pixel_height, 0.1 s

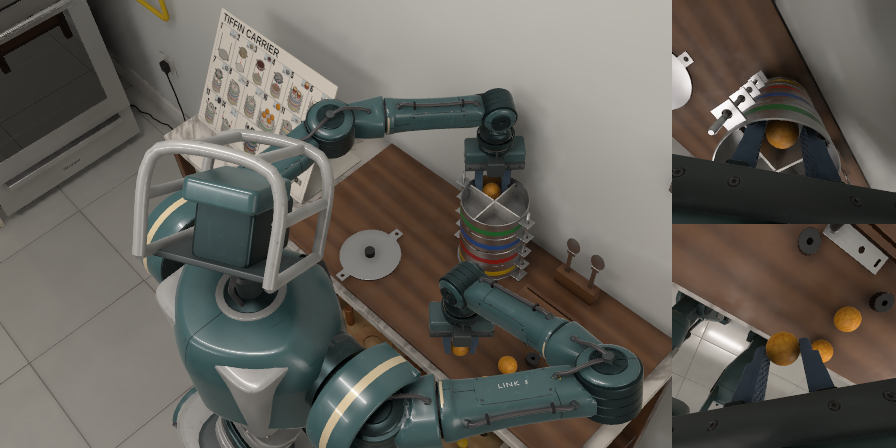R 101 1278 702, 0 100 1, 100 0 -5, 34. L 191 1195 1010, 0 100 -1, 100 -1 -5, 38. Base. Camera 1378, -8 78 62, 99 10 0

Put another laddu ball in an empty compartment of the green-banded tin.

R460327159500500500494 L491177209 B500500500
